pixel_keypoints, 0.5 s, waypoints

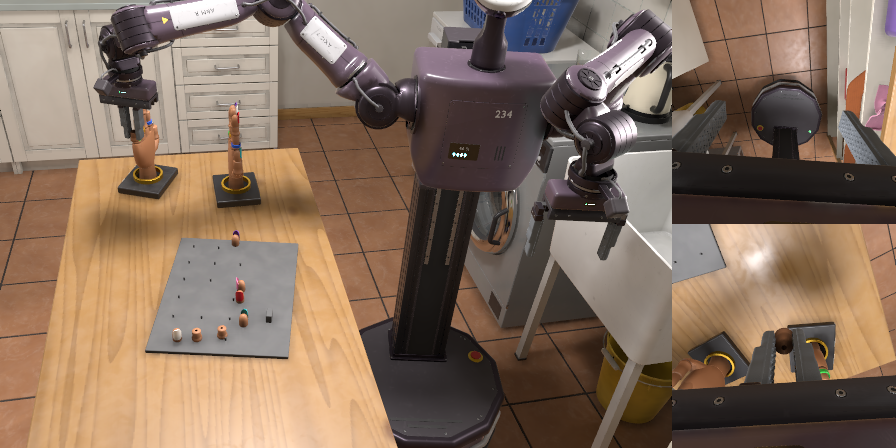R -443 -200 1441, -6 81 59, -98 -15 11, 16. L 377 42 1073, -6 80 59, -100 -5 -3, 110. Base. Camera 1829, 6 -81 -59

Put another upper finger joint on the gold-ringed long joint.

R291224563303299561295298559 L749445500 B500500500
